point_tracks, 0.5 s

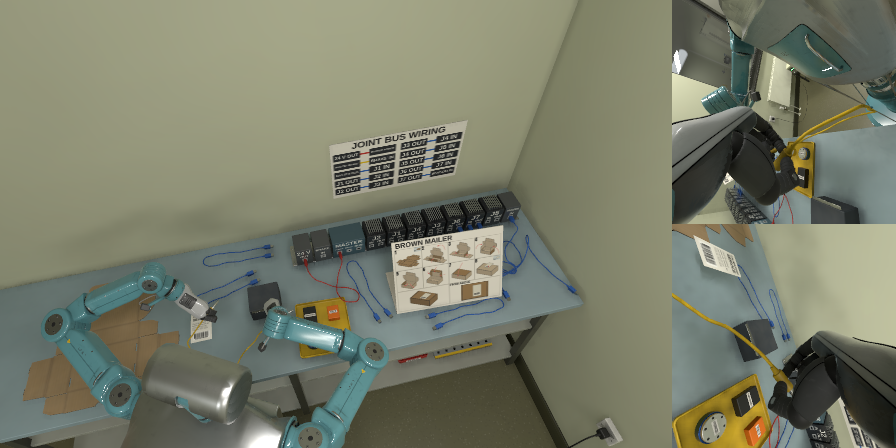R -173 308 1393, 32 44 84, -56 -63 54, 2, tips 18 34 106, 19 57 108, 7 44 63. L -389 278 1302, 24 37 90, -82 -42 39, 2, tips 18 -34 106, 19 -57 108, 7 -45 63. Base. Camera 1492, -5 -63 -78
0: (266.2, 306.0, 1.292)
1: (284.4, 318.2, 1.387)
2: (281.2, 313.4, 1.399)
3: (0.018, 0.034, 0.106)
4: (0.019, 0.057, 0.108)
5: (0.007, 0.044, 0.063)
10: (188.2, 305.1, 1.194)
11: (207.2, 311.0, 1.306)
12: (212.1, 314.4, 1.298)
13: (0.018, -0.034, 0.106)
14: (0.019, -0.057, 0.108)
15: (0.007, -0.045, 0.063)
base: (0.000, 0.000, 0.000)

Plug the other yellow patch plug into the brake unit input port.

0: (267.3, 305.6, 1.294)
1: (285.2, 317.8, 1.390)
2: (282.2, 313.3, 1.400)
3: (0.019, 0.044, 0.101)
4: (0.021, 0.046, 0.102)
10: (189.5, 304.6, 1.195)
11: (208.3, 310.7, 1.307)
12: (212.9, 314.0, 1.299)
13: (0.019, -0.044, 0.101)
14: (0.020, -0.046, 0.101)
base: (0.087, -0.075, 0.204)
